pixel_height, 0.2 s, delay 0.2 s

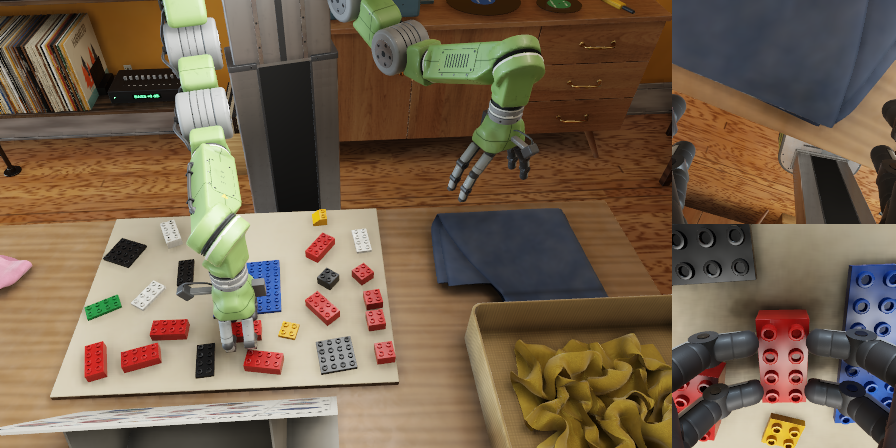R -187 799 533, 0 100 0, -10 0 100, 28, tips 18 -22 131, 18 21 131, -18 21 131, -18 -22 131. L 290 681 803, 0 100 0, -90 0 -43, 126, tips 18 74 147, 18 -74 147, -18 -74 147, -18 74 147. Base. Camera 824, -2 71 71, 100 2 0

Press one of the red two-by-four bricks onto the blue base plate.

R242329027500500500484t500501498i500495498m500495498r500505498 L488179143 B500500500
